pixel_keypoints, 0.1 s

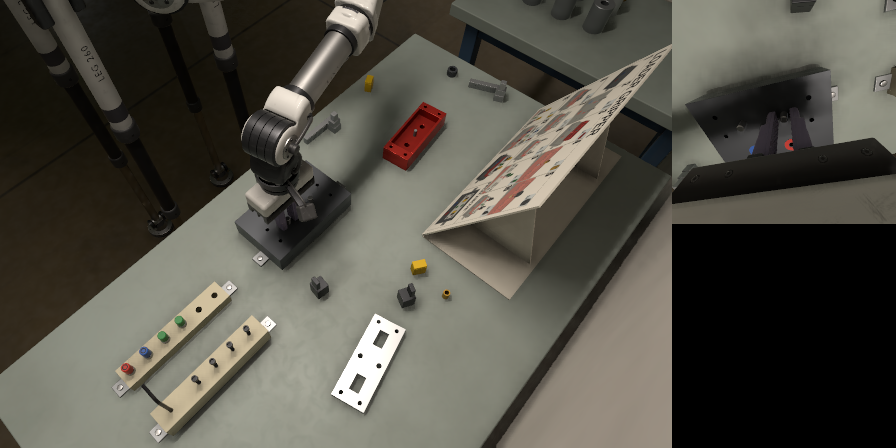R -89 -11 897, 2 50 87, -68 65 -35, 19. Base. Camera 823, -2 -50 -87

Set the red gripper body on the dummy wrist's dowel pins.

R442429494458476494443497494
